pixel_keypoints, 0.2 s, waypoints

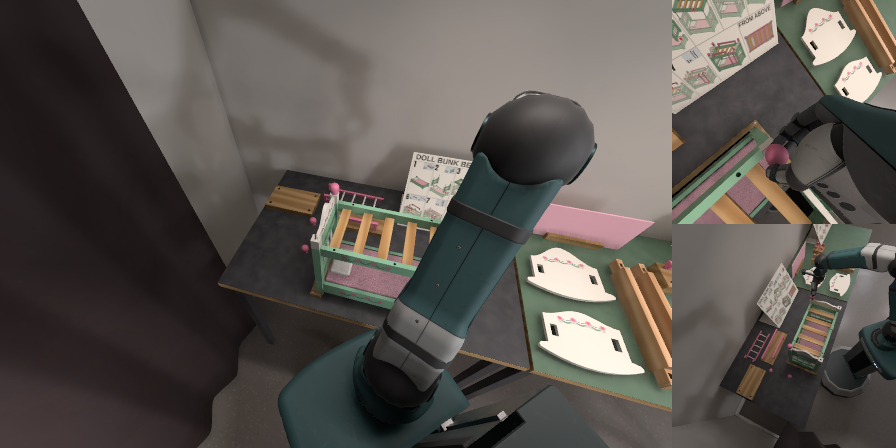R 346 -36 759, -60 46 66, 79 46 40, 22, tips 12 28 124, 21 65 125, 4 65 125. Base. Camera 895, 0 -64 -77

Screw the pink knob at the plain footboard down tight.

R667446496621476504627483495t507523493i499488496m500492497 B500500500
